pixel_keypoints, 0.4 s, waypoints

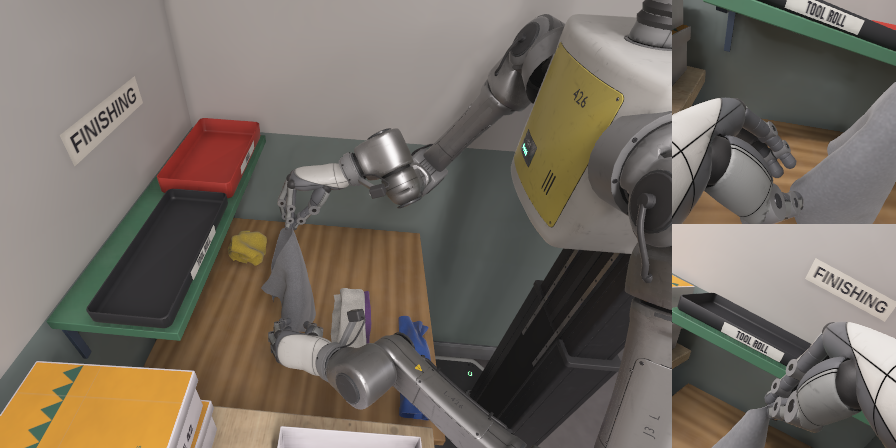R -89 -5 773, -42 77 47, -91 -36 -23, 0, tips 17 45 135, 26 54 136, 6 51 135, -11 51 131. L -80 212 799, -8 -7 99, 100 -2 8, 24, tips 15 -31 134, 24 -71 135, 6 -70 135, -11 -71 131. Base. Camera 885, 4 -75 -66

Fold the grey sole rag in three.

R479420500t502520492i496488495m499497498r500500500 L459683500470650500452651500t500500500i500500500m500500500r500500500
